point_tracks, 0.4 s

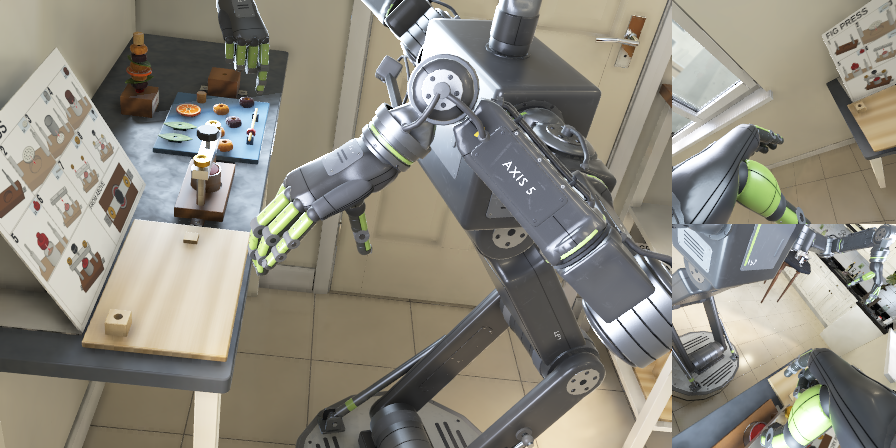R -154 -265 1352, -11 81 58, 46 56 -69, 51, tips 15 1 124, 15 92 126, 7 43 74, -10 40 66, -21 39 59. L -25 26 817, -13 82 56, 96 -5 28, 96, tips 15 12 123, 21 -106 124, 4 -106 125, -13 -107 122, -28 -104 102. Base. Camera 806, 13 -82 -56
0: (252.2, 9.0, 1.282)
1: (241.4, 66.1, 1.376)
2: (256.6, 82.9, 1.327)
3: (0.015, 0.001, 0.124)
4: (0.015, 0.092, 0.126)
5: (0.007, 0.043, 0.074)
6: (-0.010, 0.040, 0.066)
7: (-0.021, 0.039, 0.059)
10: (325.3, 150.2, 0.750)
11: (362.8, 244.3, 0.834)
12: (258.8, 250.1, 0.801)
13: (0.015, 0.012, 0.123)
14: (0.021, -0.106, 0.124)
15: (0.004, -0.106, 0.125)
16: (-0.013, -0.107, 0.122)
17: (-0.028, -0.104, 0.102)
base: (0.000, 0.000, 0.000)

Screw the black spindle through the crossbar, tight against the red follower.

done
